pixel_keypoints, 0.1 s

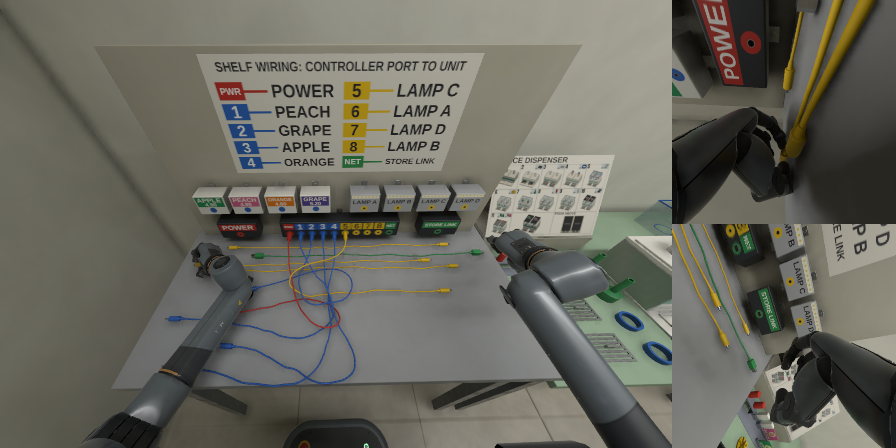R 453 88 590, 52 38 76, -24 -79 56, 16, tips 17 24 107, 26 68 109, 6 44 75, -13 41 67. L -446 135 736, -77 47 43, 23 83 -50, 7, tips 16 -29 107, 25 -61 109, 6 -44 75, -13 -40 67. Base. Camera 617, 0 -72 -70

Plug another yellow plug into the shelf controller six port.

R673526501675559497664537505t500499500i500500500m500500500r500500500 L384537501364563505365556498t502497500i500505500m500500500r500500500 B500500500
